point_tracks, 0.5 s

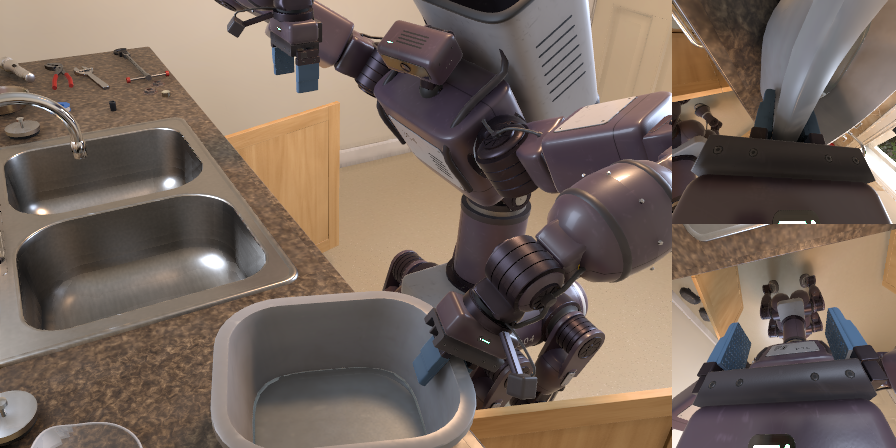R -73 -266 1153, 0 85 53, -44 -48 76, 94. L 124 186 808, -54 75 39, -83 -40 -38, 23. Camera 671, 0 -85 -53
0: (292.0, 5.9, 1.090)
1: (307.4, 84.5, 1.110)
2: (282.1, 65.3, 1.197)
10: (494.0, 304.8, 0.761)
11: (419.9, 366.0, 0.799)
12: (446.7, 376.9, 0.816)

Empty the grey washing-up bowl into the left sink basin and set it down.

0: (292.0, 6.0, 1.090)
1: (307.3, 84.6, 1.111)
2: (282.1, 65.4, 1.197)
10: (490.9, 296.5, 0.755)
11: (425.7, 363.1, 0.799)
12: (438.6, 368.1, 0.806)
